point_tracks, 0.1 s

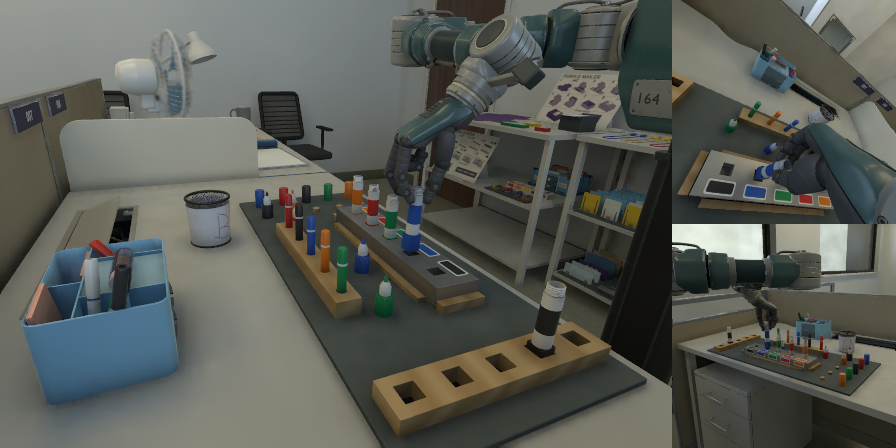R 123 -44 582, -2 93 37, -100 2 -10, 10, tips 16 36 126, 22 62 124, 3 61 123, -10 40 66, -22 39 59. Base. Camera 304, 3 -93 -36
0: (426.8, 108.8, 0.538)
1: (428.6, 193.1, 0.584)
2: (408.5, 193.4, 0.581)
3: (0.016, 0.036, 0.126)
4: (0.022, 0.062, 0.124)
5: (0.003, 0.061, 0.123)
6: (-0.010, 0.040, 0.066)
7: (-0.022, 0.039, 0.059)
base: (0.000, 0.000, 0.000)

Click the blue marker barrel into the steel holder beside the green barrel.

0: (425.1, 111.0, 0.536)
1: (425.3, 195.0, 0.583)
2: (411.9, 195.4, 0.582)
3: (0.017, 0.054, 0.120)
4: (0.021, 0.054, 0.122)
5: (0.004, 0.053, 0.119)
7: (-0.021, 0.039, 0.060)
